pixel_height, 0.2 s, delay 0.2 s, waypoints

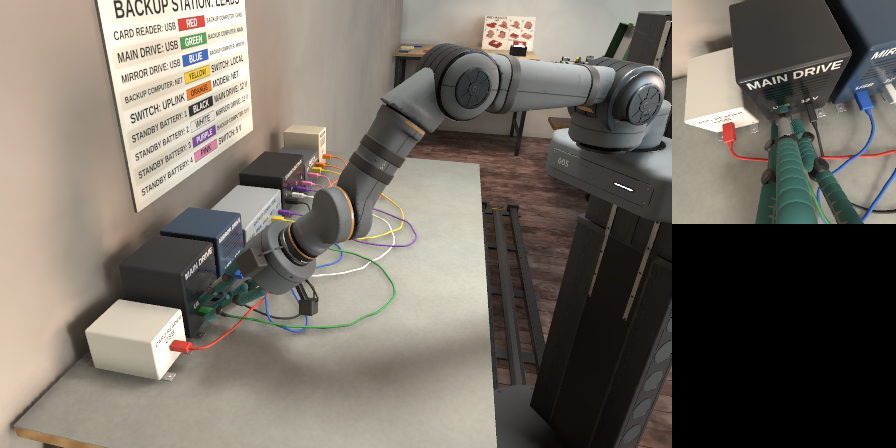R -202 501 682, -72 67 18, -12 -37 92, 20. Base. Camera 552, 1 45 89, 100 -1 0

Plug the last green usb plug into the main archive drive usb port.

R213304052501500500508 B500499500
